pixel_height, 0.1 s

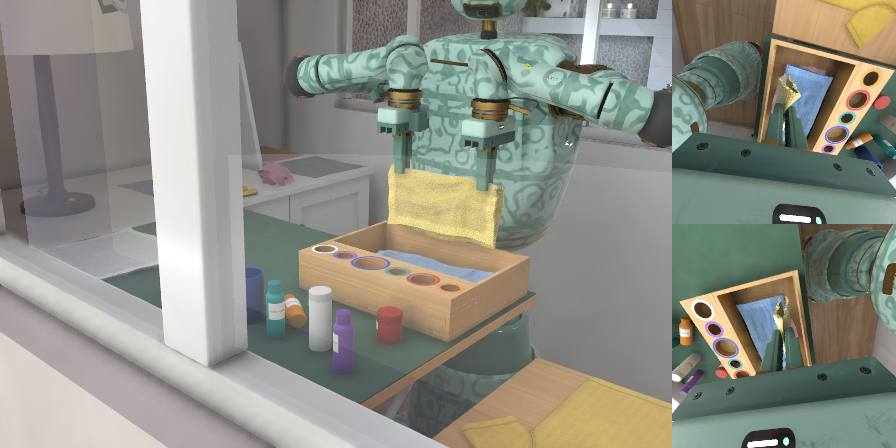R 135 302 1363, 0 100 1, 67 -1 74, 6. L 275 304 1238, 0 100 1, -67 1 -74, 5. Base. Camera 517, 0 30 95, 100 -1 0

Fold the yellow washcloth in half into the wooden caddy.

R404169207500500500501 L486186206500500500499 B500500500
